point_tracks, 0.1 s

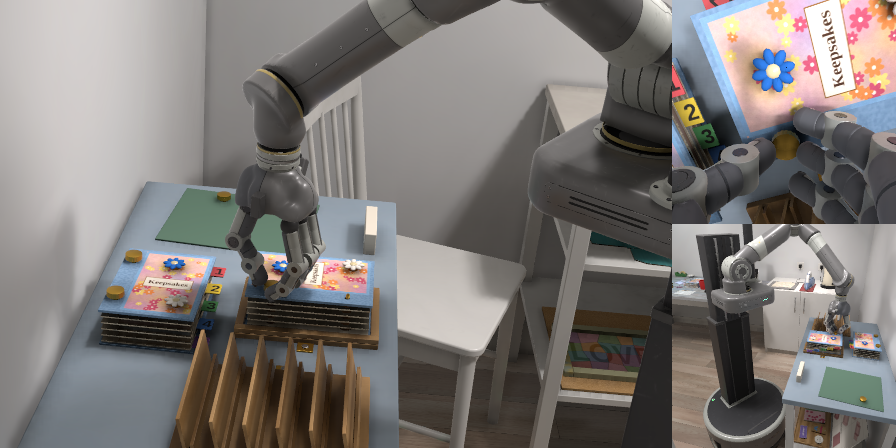R -93 74 1559, -8 89 45, 92 24 -32, 16, tips 0 -19 175, 30 16 177, 0 21 178, -30 16 177. Base. Camera 866, 7 -89 -45
0: (274.7, 199.3, 1.505)
1: (259.1, 271.3, 1.564)
2: (281.9, 277.7, 1.553)
3: (0.000, -0.019, 0.175)
4: (0.030, 0.016, 0.177)
5: (0.000, 0.021, 0.178)
6: (-0.030, 0.016, 0.177)
base: (0.000, 0.000, 0.000)

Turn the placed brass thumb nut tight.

0: (275.0, 200.5, 1.506)
1: (260.8, 272.7, 1.565)
2: (281.5, 278.4, 1.555)
3: (0.000, -0.018, 0.175)
5: (0.000, 0.020, 0.178)
